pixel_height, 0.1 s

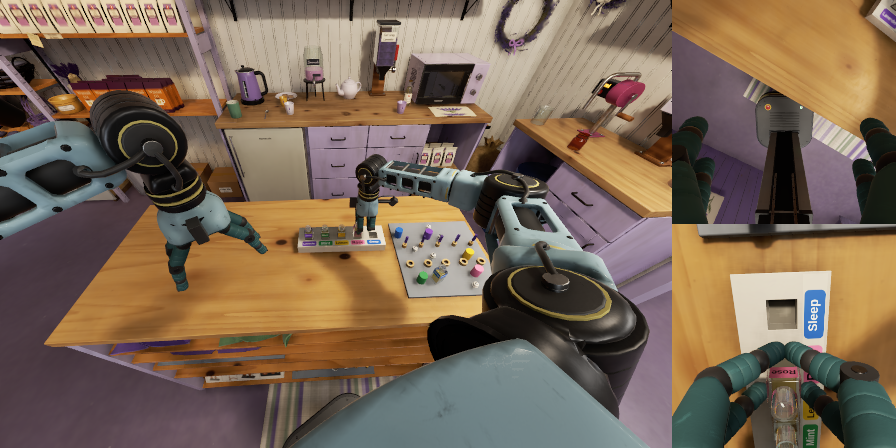R 94 556 511, -1 100 0, 1 0 -100, 0, tips 19 -6 131, 19 7 130, -19 20 131, -19 -21 131. L -199 324 224, 0 100 0, 84 0 54, 112, tips 19 66 131, 19 -66 131, -19 -66 131, -19 66 131. Head -33 47. Camera 637, 0 73 68, 100 0 0

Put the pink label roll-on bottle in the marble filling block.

R362228070500500500500t500502499i500497499m500495499r500505499 L220256313500500500500
